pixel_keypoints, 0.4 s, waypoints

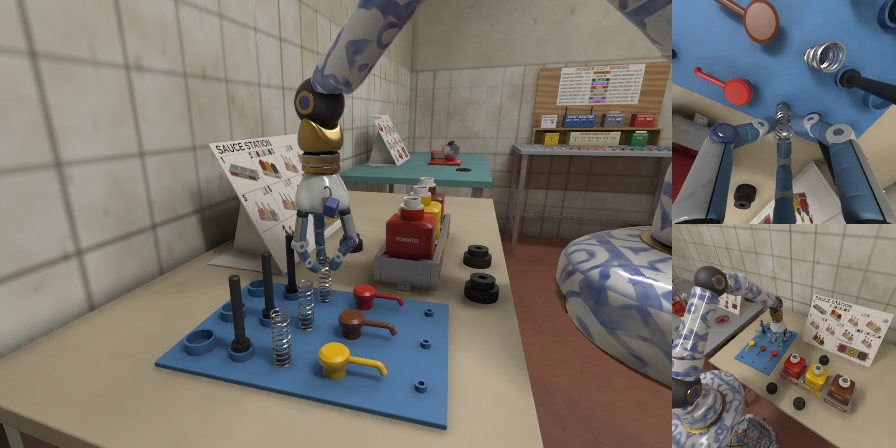R -21 62 607, 1 96 29, -94 -9 33, 19, tips 0 -18 146, 15 9 146, -15 9 146. Base. Camera 314, -2 -96 -29

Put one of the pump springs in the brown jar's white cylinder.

R489393491498503495484501487t500504498i494497497m506496497 B500500500
